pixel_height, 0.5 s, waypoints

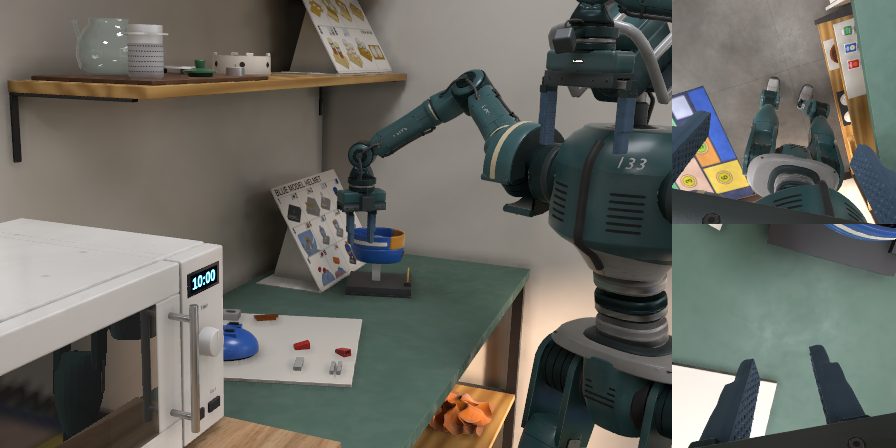R 70 446 1905, 1 100 1, 94 -1 35, 40. L 342 111 1098, 0 100 0, -60 0 80, 110. Base. Camera 619, 0 21 98, 100 -2 0

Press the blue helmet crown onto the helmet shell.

R306260155499443500500 L581139508 B500500500
